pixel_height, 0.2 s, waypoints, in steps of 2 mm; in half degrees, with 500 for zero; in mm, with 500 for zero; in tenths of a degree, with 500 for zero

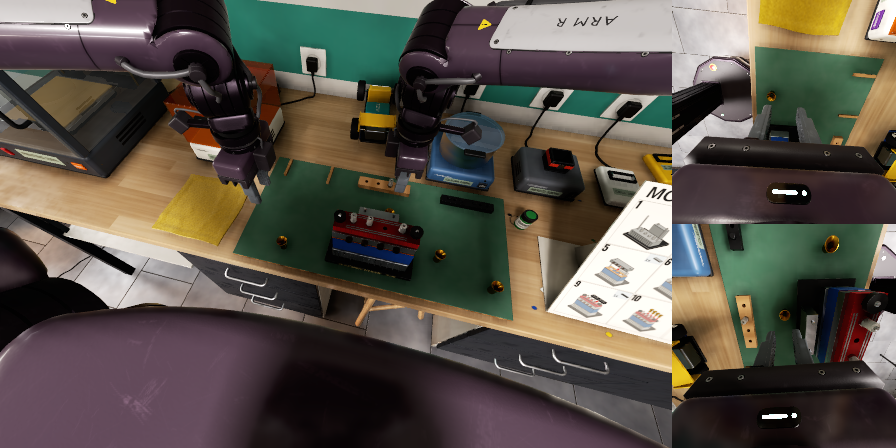R 137 444 369, 0 100 -1, -18 -1 -98, 24. L -147 413 325, 0 100 0, 25 0 97, 35. Base. Camera 1359, 0 86 51, 100 0 0

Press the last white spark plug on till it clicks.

R396173438501496500500 L259188473 B500500500
